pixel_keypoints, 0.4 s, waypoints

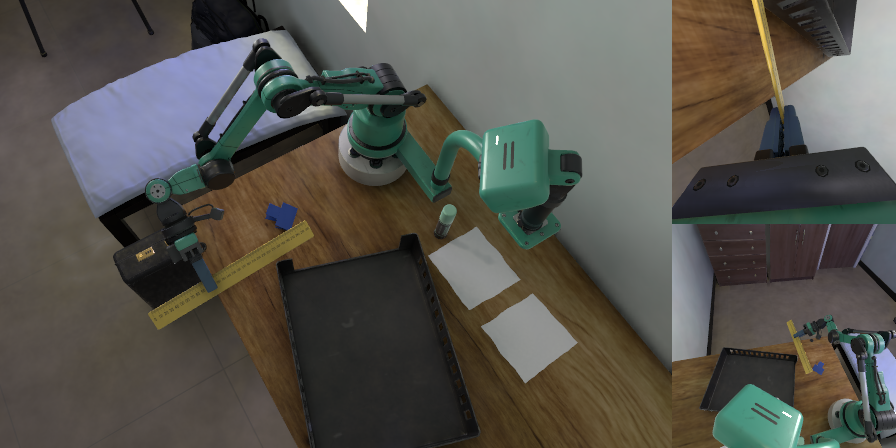R -218 103 935, 43 89 18, 28 7 -96, 2. Camera 938, 0 -43 -91

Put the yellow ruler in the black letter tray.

R334490456373579462375581467
